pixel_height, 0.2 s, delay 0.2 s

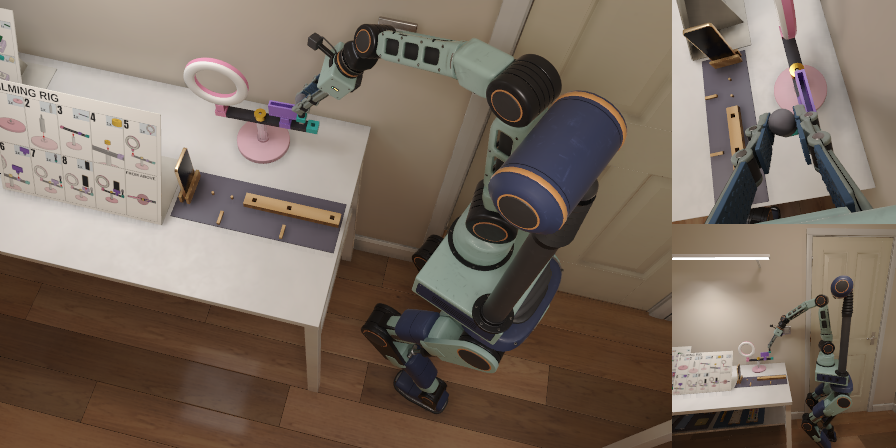R -45 1256 943, -53 84 11, 20 0 98, 25. Base. Camera 1511, 2 89 45, 100 -2 0

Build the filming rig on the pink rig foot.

R313100217501500499488 B500500500
